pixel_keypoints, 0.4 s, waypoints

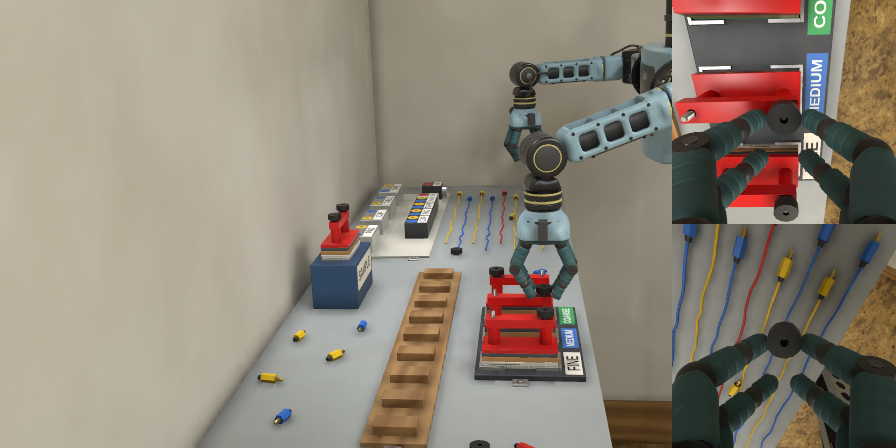R 510 -180 2542, 6 97 24, 98 -11 19, 22, tips 19 -19 131, 19 20 131, -19 13 129, -19 -13 130. L 341 104 1548, 6 97 24, 97 -1 -22, 25, tips 19 20 132, 19 -21 131, -19 -21 131, -19 20 131. Base. Camera 596, -6 -97 -24

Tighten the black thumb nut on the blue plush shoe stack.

R686333500683400501691398499t500504499i500493498 L702488502710595501695592501t500474487i500536480m500535481r500464480 B500500500
